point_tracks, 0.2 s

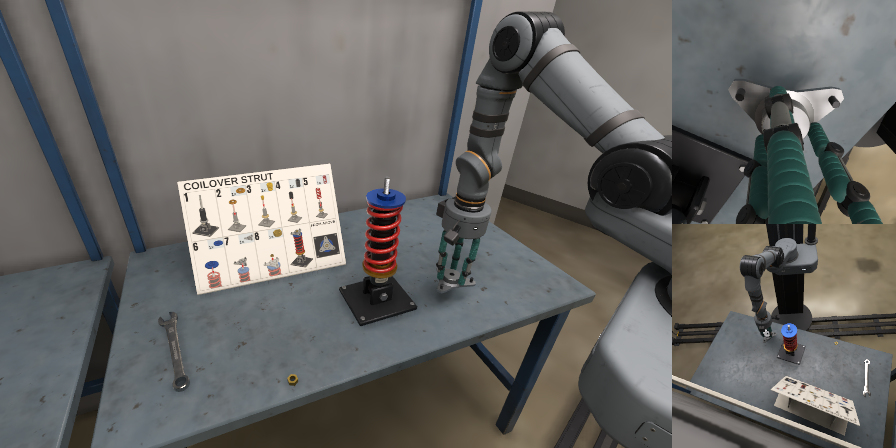R 299 126 897, -1 85 53, 99 -5 10, 45. Base. Camera 646, 0 -86 -52
0: (460.6, 233.3, 0.834)
1: (439.1, 273.0, 0.894)
2: (463.3, 271.4, 0.900)
base: (0.000, 0.000, 0.000)

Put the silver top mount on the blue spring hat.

0: (464.2, 213.5, 0.805)
1: (443.2, 256.2, 0.864)
2: (466.0, 254.6, 0.871)
